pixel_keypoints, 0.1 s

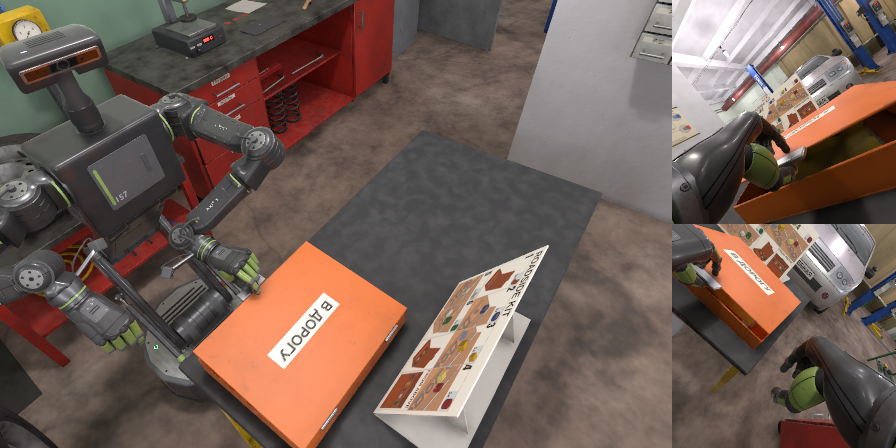R -436 241 860, 5 68 73, 89 30 -34, 14, tips 15 26 124, 15 68 126, 7 43 74, -10 40 66, -21 39 59. L -197 162 986, 61 72 32, -63 20 75, 11, tips 15 -24 124, 17 -56 122, 7 -44 69, -9 -40 61, -21 -39 55. Base. Camera 932, -5 -68 -73

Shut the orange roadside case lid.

R270622500291663499301670501t500500500i500500499m500500500r500500500l501500500 L387555520416605521424604515t500502500i498490502m500501503r500500501l500500502 B500500500
